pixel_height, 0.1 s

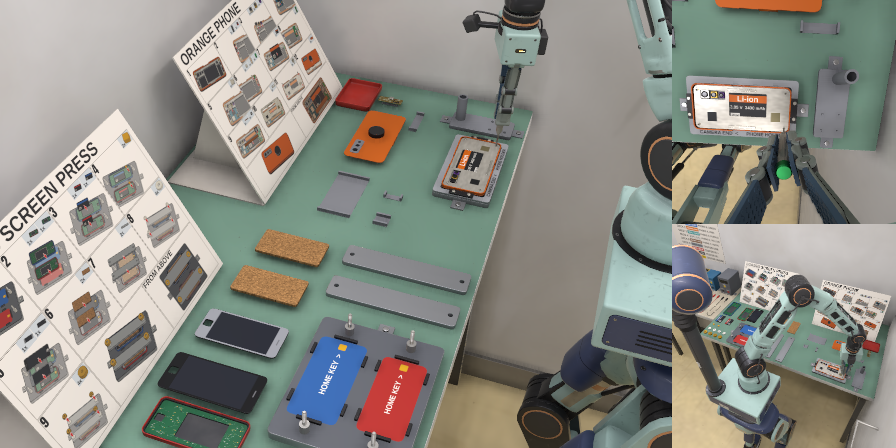R 326 837 1320, -1 100 0, 3 0 100, 11. Base. Camera 933, 1 64 76, 100 -2 0

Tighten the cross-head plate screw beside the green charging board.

R503110099501518500489
